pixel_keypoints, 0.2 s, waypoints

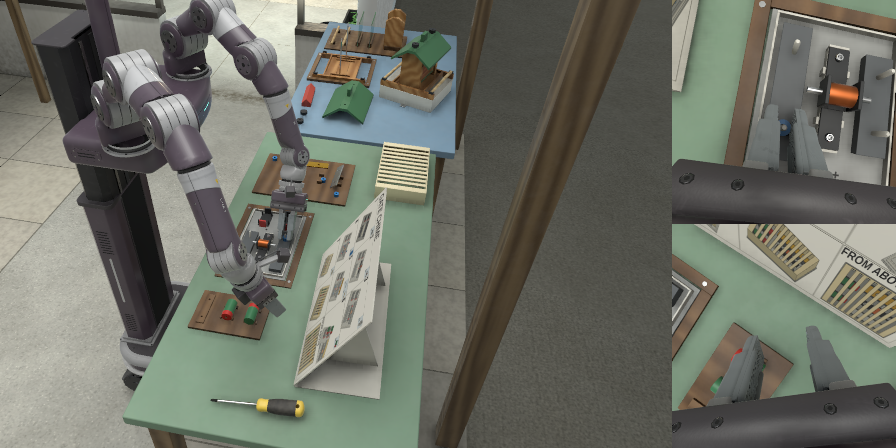R -144 179 1234, 31 53 79, 57 57 -60, 44. L -142 31 1518, -13 98 14, -98 -15 10, 14. Base. Camera 1074, 5 -75 -66

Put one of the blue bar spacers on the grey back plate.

R414580500428601502444631498 L454452500441513501457516500 B500500500
